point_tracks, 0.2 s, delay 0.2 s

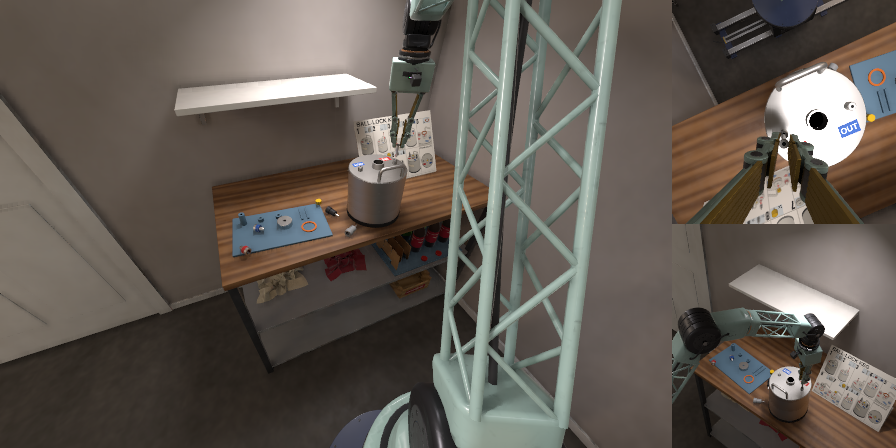R 222 -297 887, -1 76 66, -99 -11 11, 14. Camera 658, 0 -75 -66
0: (404.5, 102.7, 0.809)
1: (402.9, 139.4, 0.885)
2: (393.0, 138.6, 0.889)

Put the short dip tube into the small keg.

0: (403.9, 103.7, 0.811)
1: (401.9, 140.1, 0.888)
2: (393.7, 139.6, 0.892)
